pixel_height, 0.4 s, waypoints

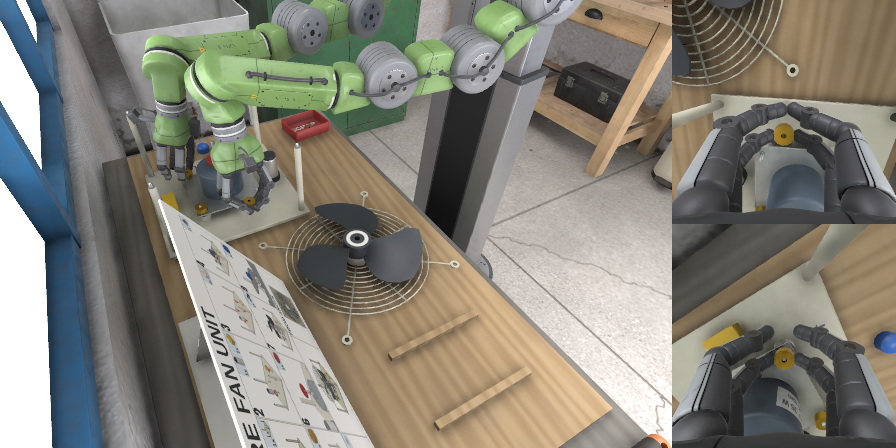R -354 569 766, -17 99 -1, 0 1 100, 20, tips 18 -18 147, 18 18 146, -18 19 146, -18 -19 147. L -167 555 636, 13 99 -11, -87 6 -49, 0, tips 18 10 143, 18 -5 141, -18 -17 146, -18 18 146. Base. Camera 630, 0 69 72, 100 -1 0

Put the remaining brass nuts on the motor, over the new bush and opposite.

R179168059500554500499t500500500i500500501m500496499r500503499 L254183100501448502521t500508503i500486505m500500501r500500501 B500500500
